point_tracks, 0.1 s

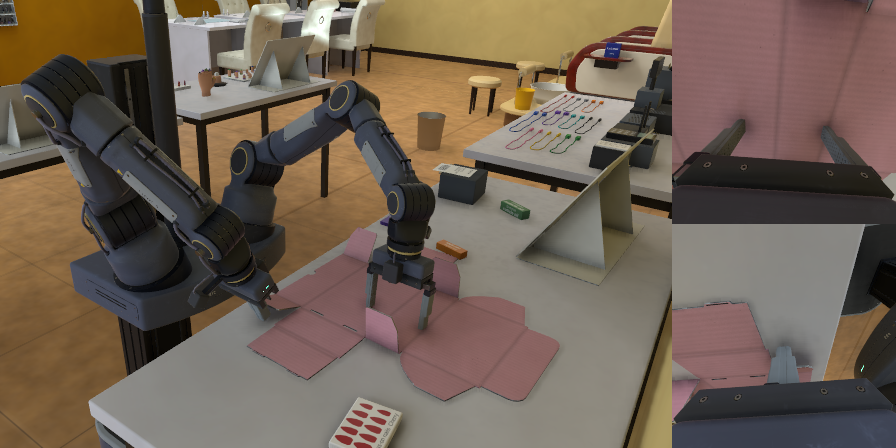R -140 168 1067, 24 69 69, -79 -28 55, 0. L 117 170 1096, -9 94 33, 79 27 -55, 109. Base. Camera 1409, 3 -91 -42
0: (239.1, 272.0, 0.985)
1: (265.3, 313.6, 1.062)
2: (257.7, 309.7, 1.073)
10: (402.9, 253.5, 1.056)
11: (424.3, 322.1, 1.060)
12: (367.9, 298.8, 1.131)
base: (0.000, 0.000, 0.000)

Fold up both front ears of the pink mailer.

0: (240.2, 271.2, 0.986)
1: (266.2, 312.8, 1.063)
2: (258.5, 308.9, 1.074)
10: (401.0, 258.0, 1.063)
11: (424.1, 326.0, 1.065)
12: (367.9, 303.9, 1.138)
